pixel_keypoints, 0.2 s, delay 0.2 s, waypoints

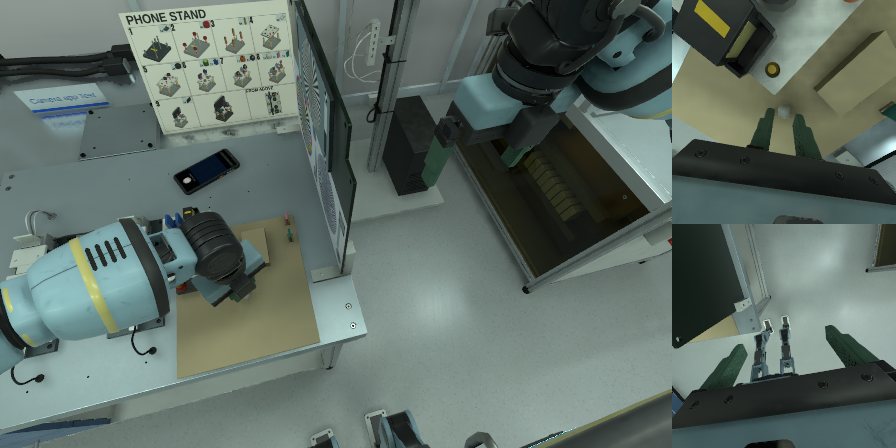R 176 -76 405, -4 50 87, 95 -24 18, 110. L -186 131 624, -4 49 87, 71 -60 37, 27. Base. Camera 655, 4 -50 -87

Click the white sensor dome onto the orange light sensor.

R686289501 L395569533418589527400612528 B500500500
